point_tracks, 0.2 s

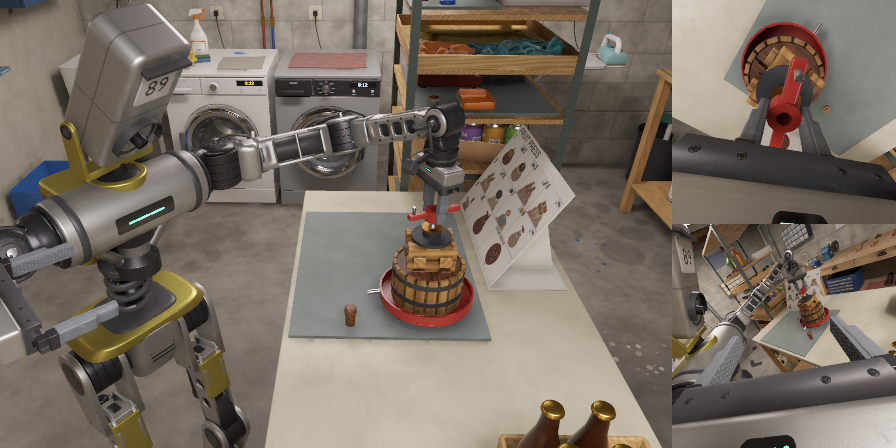R -320 72 688, 69 -32 64, 68 58 -45, 110. L 209 -23 1150, 0 85 53, -40 -48 78, 37. Base. Camera 836, 0 -85 -53
0: (-22.2, 320.9, 0.611)
1: (60.2, 249.0, 0.717)
2: (108.8, 312.8, 0.659)
10: (438.8, 160.7, 1.087)
11: (426.0, 206.0, 1.172)
12: (440.7, 218.6, 1.128)
base: (0.000, 0.000, 0.000)

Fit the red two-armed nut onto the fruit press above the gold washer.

0: (-22.4, 320.9, 0.611)
1: (60.0, 249.1, 0.717)
2: (108.6, 312.9, 0.659)
10: (438.8, 160.7, 1.087)
11: (424.2, 204.5, 1.178)
12: (442.7, 220.3, 1.122)
